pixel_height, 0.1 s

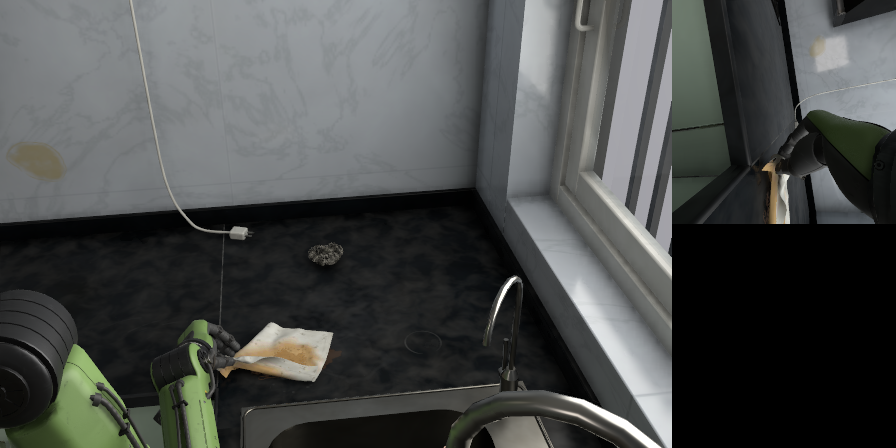R -216 852 1006, 49 71 51, -56 -19 81, 0, tips 14 41 126, 21 52 126, 4 50 127, -12 47 122. Camera 883, -1 51 86, 100 3 0

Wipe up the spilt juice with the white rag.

R217348050499500499500t502513496i499489496m501494497r500501500
